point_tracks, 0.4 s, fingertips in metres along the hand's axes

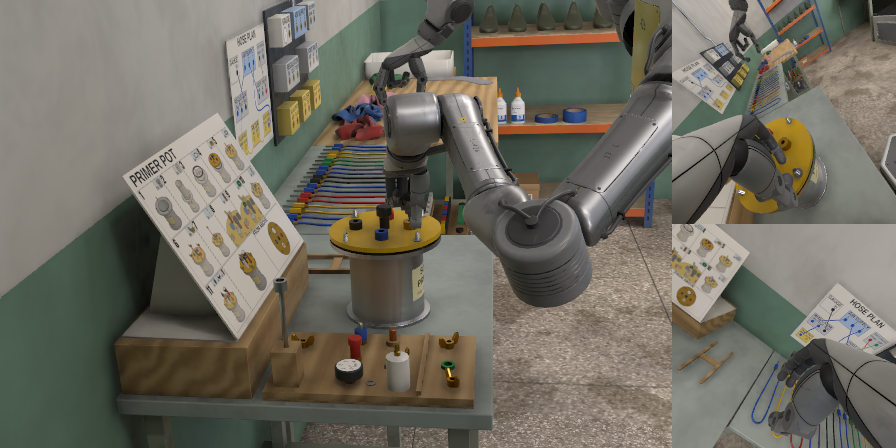R 146 -264 1861, 6 94 34, -99 0 17, 44, tips 14 20 134, 26 81 135, 7 81 136, -11 44 71. L 131 -2 1443, 6 94 34, 9 33 -94, 6, tips 17 -35 122, 18 -67 124, 7 -47 80, -11 -43 71. Base. Camera 687, -6 -94 -34
0: (399.8, 46.8, 1.821)
1: (416.3, 101.8, 1.856)
2: (386.9, 102.5, 1.866)
3 thumb: (0.014, 0.020, 0.134)
4 index: (0.026, 0.081, 0.135)
5 middle: (0.007, 0.081, 0.136)
6 ring: (-0.011, 0.044, 0.071)
10: (410.0, 153.7, 1.403)
11: (413.5, 224.7, 1.431)
12: (410.8, 219.6, 1.455)
13 thumb: (0.017, -0.035, 0.122)
14 index: (0.018, -0.067, 0.124)
15 middle: (0.007, -0.047, 0.080)
16 ring: (-0.011, -0.043, 0.071)
base: (0.000, 0.000, 0.000)

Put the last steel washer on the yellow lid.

0: (399.8, 46.8, 1.821)
1: (416.3, 101.8, 1.856)
2: (386.8, 102.5, 1.866)
3 thumb: (0.014, 0.021, 0.134)
10: (403.1, 153.3, 1.374)
11: (406.5, 225.7, 1.403)
12: (405.1, 220.5, 1.427)
14 index: (0.018, -0.066, 0.123)
